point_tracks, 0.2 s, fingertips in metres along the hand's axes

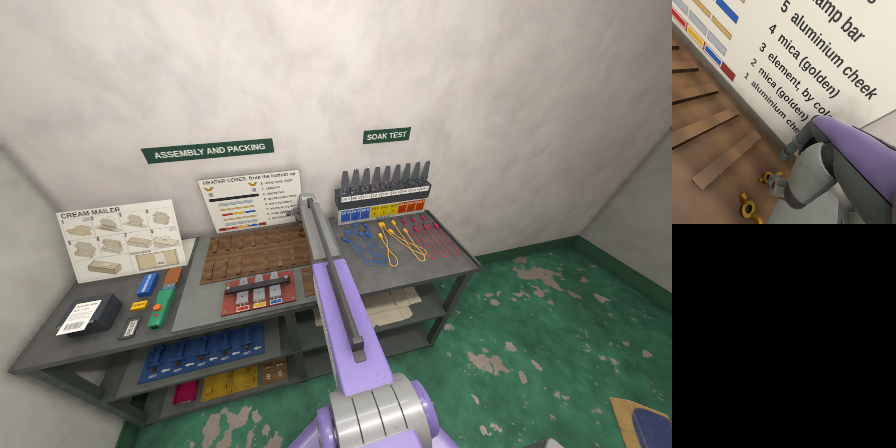R -190 -2 1217, 0 79 62, -44 -56 71, 9, tips 15 27 122, 15 67 123, 6 37 87, -8 32 78, -18 32 70. Base. Camera 1618, 0 -78 -62
0: (296.1, 203.2, 1.143)
1: (299.3, 224.2, 1.207)
2: (297.4, 221.0, 1.227)
3 thumb: (0.015, 0.027, 0.122)
4 index: (0.015, 0.067, 0.123)
5 middle: (0.006, 0.037, 0.087)
6 ring: (-0.008, 0.032, 0.078)
7 little: (-0.018, 0.032, 0.070)
base: (0.000, 0.000, 0.000)

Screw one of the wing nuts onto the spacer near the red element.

0: (296.0, 203.6, 1.144)
1: (299.3, 224.5, 1.208)
2: (297.5, 221.4, 1.229)
4 index: (0.015, 0.068, 0.123)
6 ring: (-0.009, 0.031, 0.078)
7 little: (-0.018, 0.032, 0.071)
